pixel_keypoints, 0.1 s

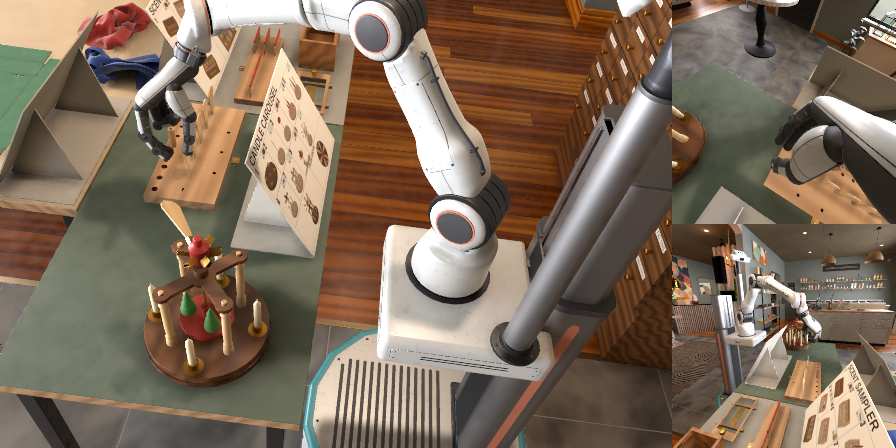R -343 -161 1284, 16 85 51, -99 13 10, 23, tips 22 44 177, 33 89 178, 9 89 178, -14 57 94, -30 56 85. Base. Camera 1059, 9 -67 -74

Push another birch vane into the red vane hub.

R330304516351377528335379526t500500500i499500500m500499499r500500500l500500499 B500500500
